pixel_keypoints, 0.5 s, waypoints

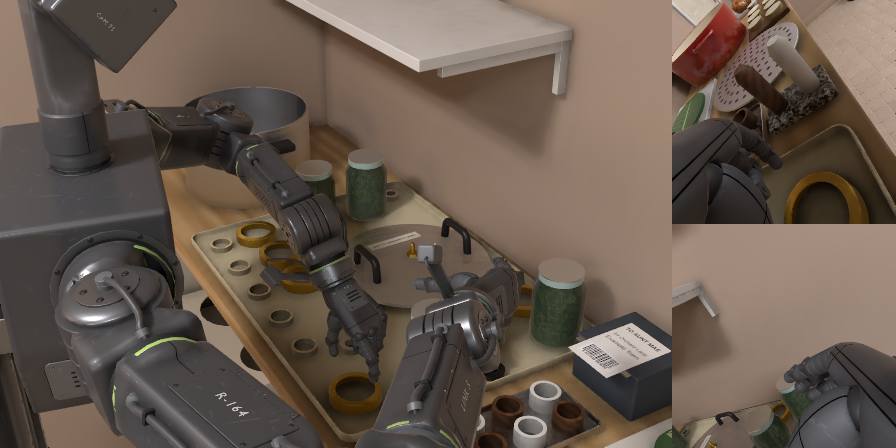R 142 58 1018, -31 -12 94, 94 -19 29, 81, tips 13 -10 103, 18 89 104, 3 90 105, -11 90 102, -24 88 86. L 24 192 1239, 3 87 49, -66 -35 67, 46, tips 13 1 102, 13 -79 103, 5 -36 62, -8 -34 55, -18 -33 49. Base. Camera 832, -3 -87 -49

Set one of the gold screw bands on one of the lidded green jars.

R676606500583589500663562500t500500500 L516598500499689503536726498t500506501i504494502m499487528r500500500l500500500 B500500500
